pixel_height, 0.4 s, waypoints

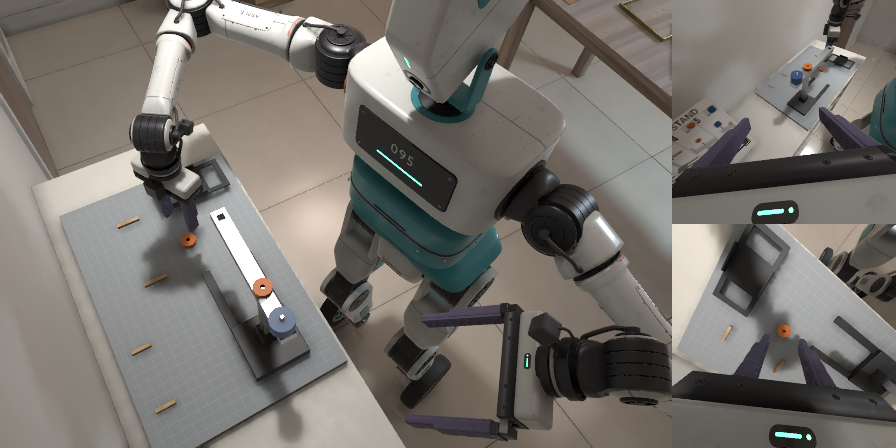R -269 970 628, 0 100 0, 86 0 -52, 54. L 163 716 233, -71 67 20, 23 -5 97, 128. Base. Camera 1095, 5 84 54, 100 -6 0

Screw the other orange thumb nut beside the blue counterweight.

R187239034 L424368379 B500500500
